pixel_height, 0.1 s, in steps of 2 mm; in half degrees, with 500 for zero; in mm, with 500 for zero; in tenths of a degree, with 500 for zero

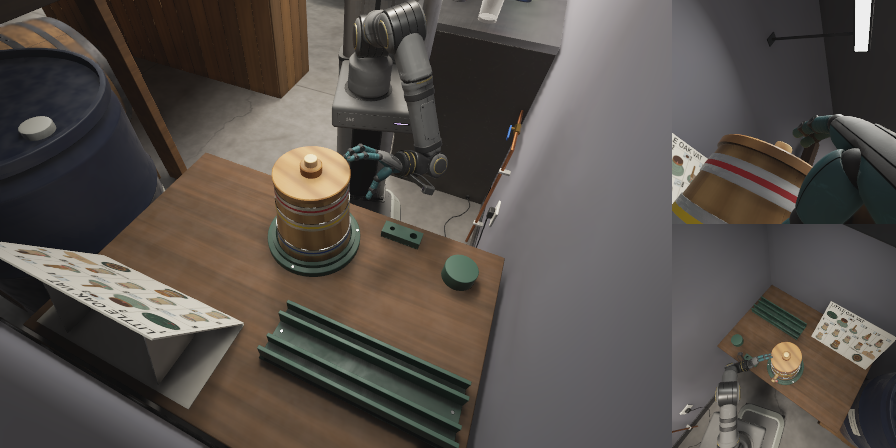R 58 572 588, -81 35 -47, -41 -91 3, 81, tips 13 -24 96, 18 103 96, 3 103 97. Base. Camera 1557, 1 78 63, 100 -2 0

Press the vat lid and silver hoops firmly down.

R350183489500500500500t500500500i500500500m500500500 B500500500
